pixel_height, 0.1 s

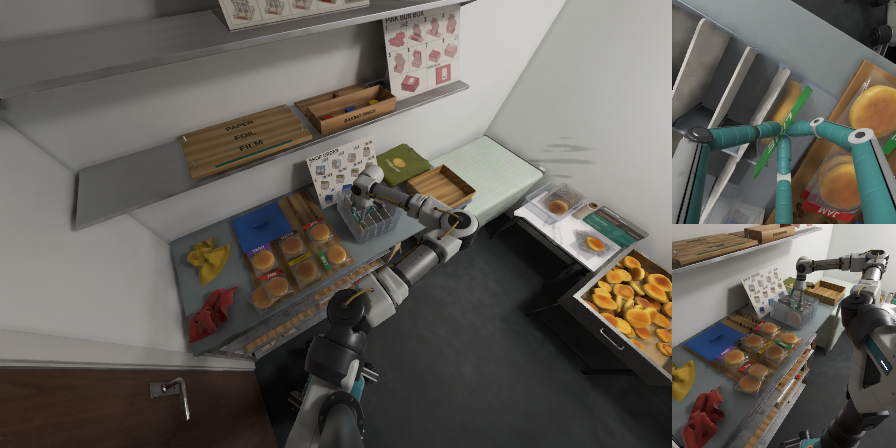R 113 919 625, -8 100 -4, -89 -9 -45, 5, tips 0 -10 199, 7 4 199, -7 4 199. Base. Head -68 56. Camera 1054, 0 84 55, 100 0 0

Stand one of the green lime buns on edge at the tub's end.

R358219139500500500499t500501500i499499500m500500500 B500500500 E501500
